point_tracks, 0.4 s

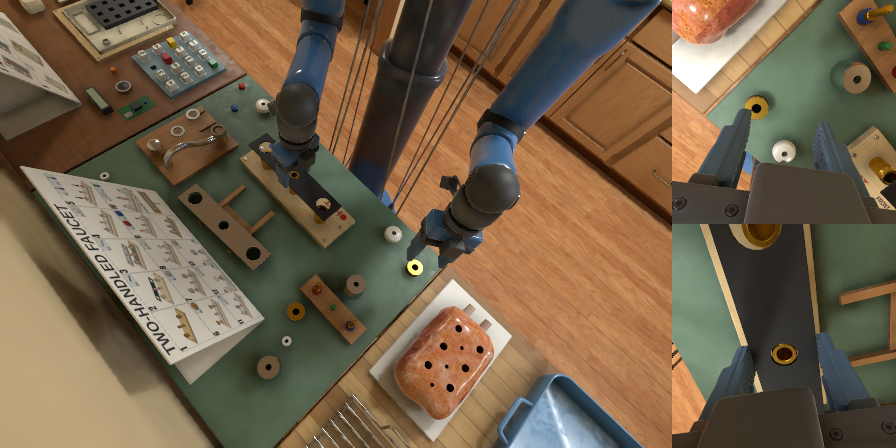R -98 -120 828, -13 40 91, -71 60 -37, 58. L 186 66 717, -23 53 81, -97 -23 -12, 58. Base. Camera 1702, 13 -40 -91
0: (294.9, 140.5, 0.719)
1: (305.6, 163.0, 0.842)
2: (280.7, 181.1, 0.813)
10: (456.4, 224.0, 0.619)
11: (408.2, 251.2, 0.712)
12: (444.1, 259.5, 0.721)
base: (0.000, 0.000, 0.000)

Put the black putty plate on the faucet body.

0: (294.7, 144.4, 0.731)
1: (303.7, 167.3, 0.852)
2: (282.5, 182.7, 0.827)
10: (456.5, 223.8, 0.619)
11: (408.4, 251.0, 0.712)
12: (444.2, 259.4, 0.721)
